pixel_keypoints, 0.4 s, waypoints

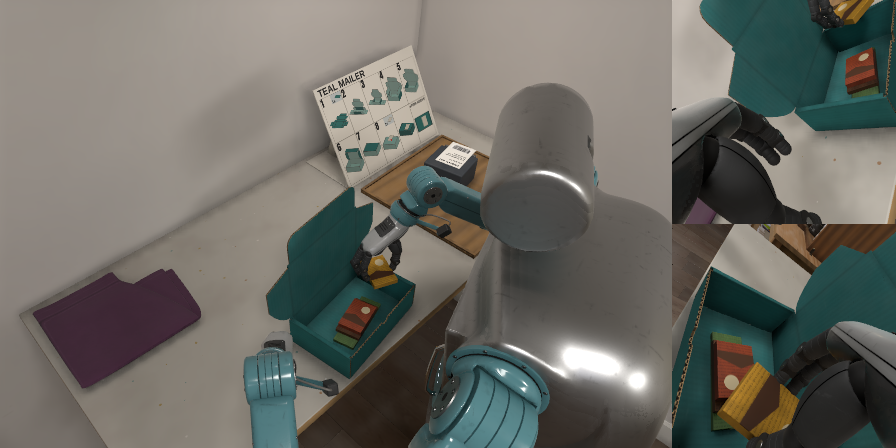R 91 103 1195, -2 74 67, -93 24 -29, 50, tips 14 9 124, 21 73 126, 4 73 125. L -93 267 959, -1 68 73, 14 73 -67, 60, tips 15 -9 124, 21 -84 125, 4 -84 125. Base. Camera 1818, 0 -74 -67

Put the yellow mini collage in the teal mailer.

R522563493530614492507625495t503539492i498477494m500488497 L443670500449752502446695498t500500500i500500500m500500500 B500500500
